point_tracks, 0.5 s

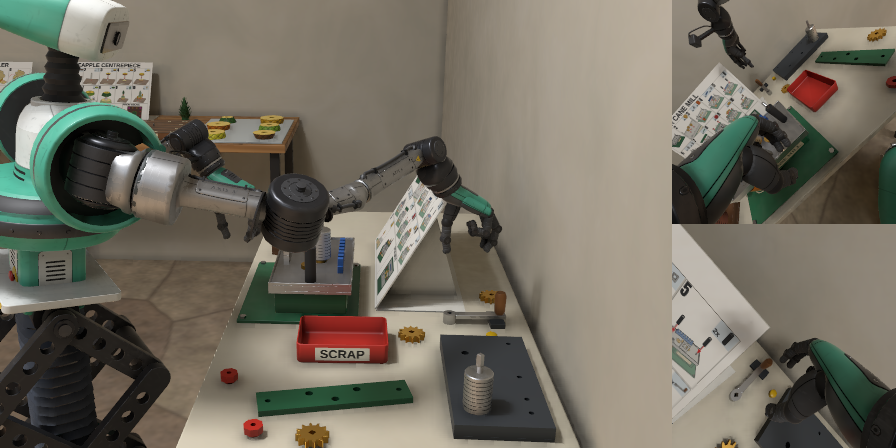R 256 41 1458, -1 94 33, 97 -7 24, 65, tips 15 6 125, 24 87 126, 6 87 126, -10 40 66, -22 39 60. L -203 20 1538, -1 95 33, -97 -9 24, 33, tips 15 -23 125, 23 -71 125, 6 -71 125, -10 -40 66, -21 -39 60. Base. Camera 692, 0 -95 -33
0: (470.0, 185.5, 1.418)
1: (445.4, 245.9, 1.447)
2: (485.7, 242.4, 1.468)
3: (0.015, 0.006, 0.125)
4: (0.024, 0.087, 0.126)
5: (0.006, 0.087, 0.126)
6: (-0.010, 0.040, 0.066)
7: (-0.022, 0.039, 0.060)
10: (234.6, 176.7, 1.499)
11: (224.9, 231.5, 1.544)
12: (248.7, 233.8, 1.532)
13: (0.015, -0.023, 0.125)
14: (0.023, -0.071, 0.125)
15: (0.006, -0.071, 0.125)
16: (-0.010, -0.040, 0.066)
17: (-0.021, -0.039, 0.060)
base: (0.000, 0.000, 0.000)

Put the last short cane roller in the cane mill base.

0: (470.0, 185.4, 1.418)
1: (445.3, 245.8, 1.448)
2: (485.7, 242.3, 1.468)
3: (0.015, 0.007, 0.125)
7: (-0.021, 0.040, 0.059)
10: (234.6, 176.7, 1.499)
11: (224.9, 231.5, 1.544)
12: (248.8, 233.9, 1.532)
16: (-0.010, -0.041, 0.066)
17: (-0.021, -0.040, 0.059)
base: (0.011, 0.016, -0.104)
